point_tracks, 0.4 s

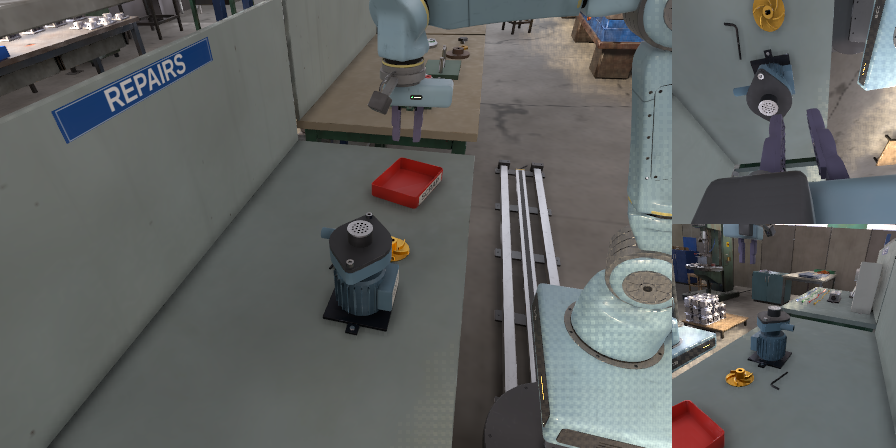R 108 -154 693, 5 80 60, 97 11 -23, 22. Camera 648, -6 -79 -61
0: (402.1, 57.7, 0.621)
1: (386.6, 131.0, 0.698)
2: (411.6, 132.4, 0.688)

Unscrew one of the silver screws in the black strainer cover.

0: (384.6, 75.3, 0.646)
1: (376.1, 140.6, 0.733)
2: (390.7, 149.2, 0.704)
